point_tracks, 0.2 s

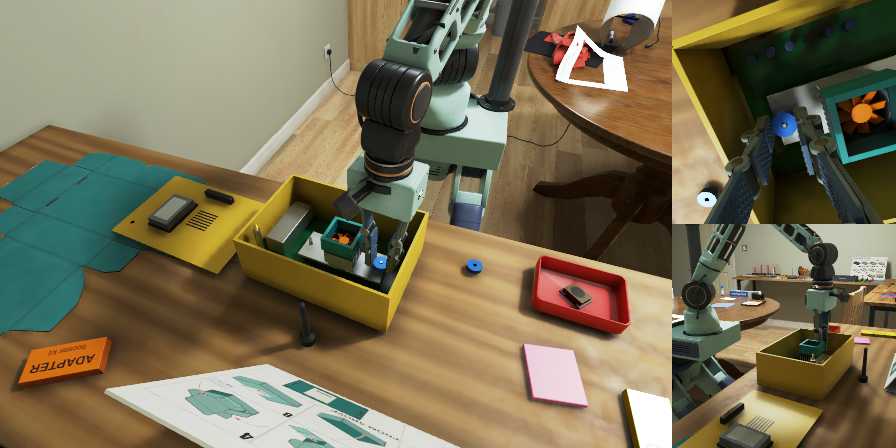R 75 54 624, 3 71 70, -87 -32 37, 24. Base. Camera 545, -4 -71 -71
0: (384.7, 201.0, 0.540)
1: (392.8, 260.6, 0.616)
2: (368.3, 251.2, 0.632)
base: (0.000, 0.000, 0.000)

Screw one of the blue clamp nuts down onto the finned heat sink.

0: (384.7, 201.0, 0.540)
1: (386.1, 258.0, 0.620)
2: (374.8, 253.7, 0.628)
